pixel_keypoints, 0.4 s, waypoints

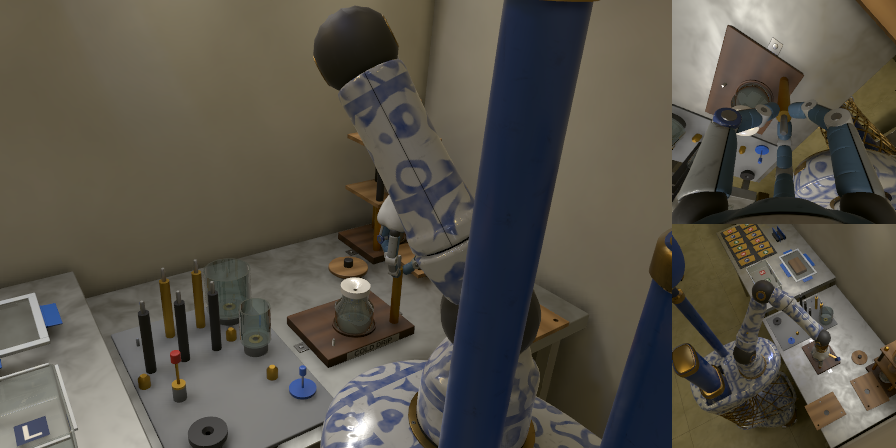R 116 82 1064, -4 90 43, 57 37 -74, 12, tips 0 -14 145, 12 7 144, -11 7 144. Base. Camera 676, 3 -90 -43

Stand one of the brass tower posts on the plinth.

R566478500556561497566569503t500499500i501500500m499501500 B500500500
